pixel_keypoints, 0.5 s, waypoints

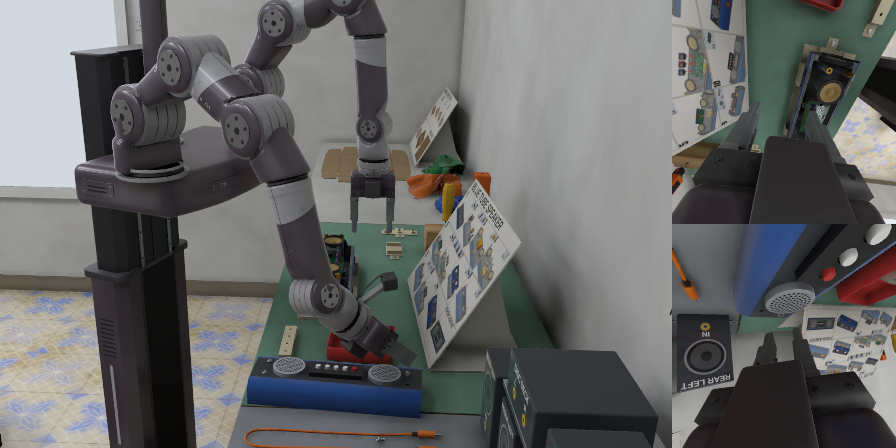R 114 222 1195, 65 50 57, -48 -30 82, 26. L 79 5 1530, -1 94 33, -100 -2 5, 66. Base. Camera 697, 1 -94 -33

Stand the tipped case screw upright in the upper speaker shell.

R520652503572704503557686503 L536424500515501500554502500 B500500500
